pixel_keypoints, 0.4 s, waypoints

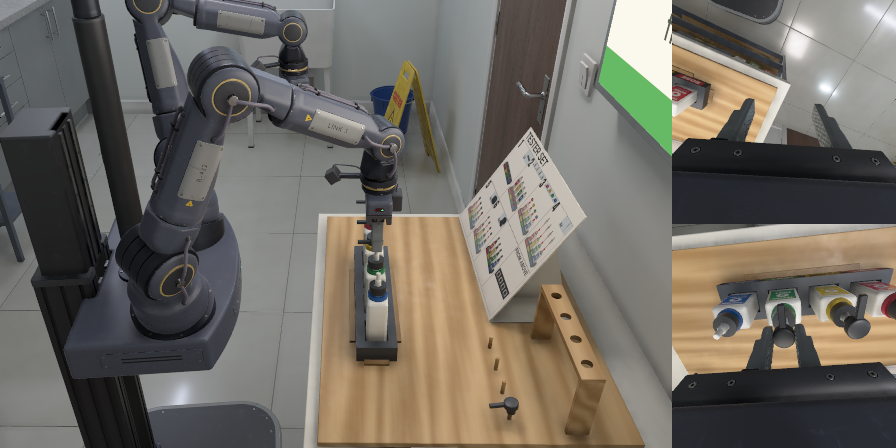R 80 34 1253, 0 84 54, 1 -54 84, 24. L -99 -254 1548, 0 85 53, -31 -51 81, 67. Base. Camera 907, 0 -85 -53

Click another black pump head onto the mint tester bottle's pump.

R541450504540535508539521499 B500500500
